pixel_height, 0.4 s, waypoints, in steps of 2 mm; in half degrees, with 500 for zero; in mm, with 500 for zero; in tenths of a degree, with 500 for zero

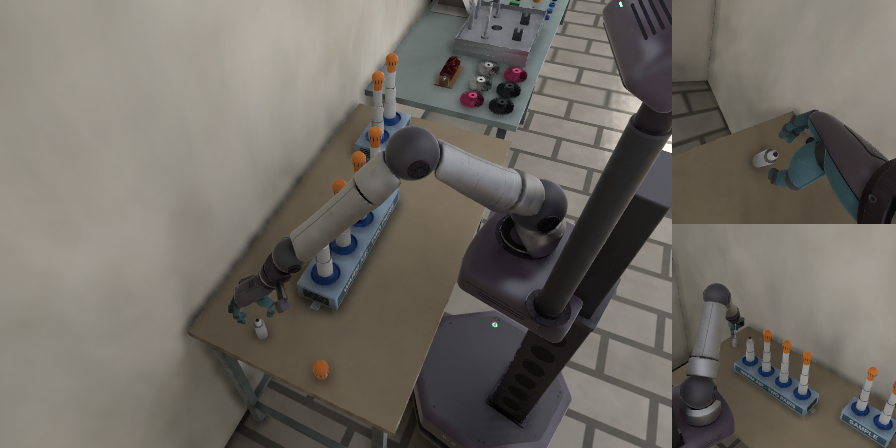R -257 1031 578, 0 100 0, -99 0 -12, 50, tips 15 14 124, 23 79 126, 6 80 125, -10 41 66, -22 39 59. Base. Camera 1884, -4 77 64, 100 6 0

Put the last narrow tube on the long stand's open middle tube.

R255316421500500501494t500505500i500495500m500495500r500500499l501500499 B500500500
